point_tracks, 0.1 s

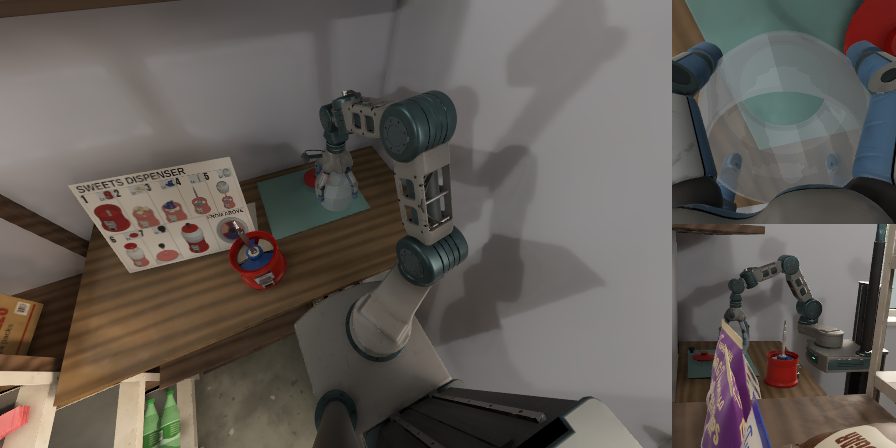R -1 -145 822, 0 56 83, 62 -65 44, 149, tips 0 -83 158, 84 0 158, 0 85 158, -85 0 158. Base. Camera 707, 0 -56 -83
0: (334.8, 157.2, 0.722)
1: (319.9, 197.2, 0.785)
2: (348.4, 170.7, 0.859)
3: (0.000, -0.083, 0.158)
4: (0.084, 0.000, 0.158)
5: (0.000, 0.085, 0.158)
6: (-0.085, 0.000, 0.158)
base: (0.000, 0.000, 0.000)

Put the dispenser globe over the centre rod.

0: (330.8, 148.5, 0.677)
1: (316.8, 190.5, 0.742)
2: (344.6, 165.3, 0.810)
3: (0.000, -0.072, 0.160)
4: (0.069, 0.000, 0.161)
5: (0.000, 0.070, 0.161)
6: (-0.071, 0.000, 0.161)
